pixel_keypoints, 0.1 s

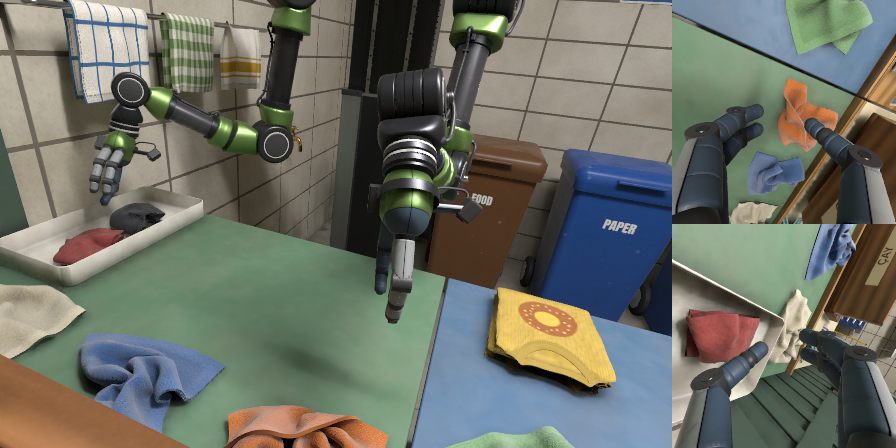R -488 -66 796, -5 91 -42, 36 -38 -85, 34, tips 0 -26 146, 12 25 146, -12 25 147. L 68 86 459, -9 95 30, -7 30 -95, 45, tips 0 32 146, 12 -30 147, -12 -30 147. Base. Camera 1273, 8 -90 -43

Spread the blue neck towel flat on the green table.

R273385455263469460263453462t500500500i500500500m500500500 L543463514530622520531588506t500497499i500503499m500503499 B500500500
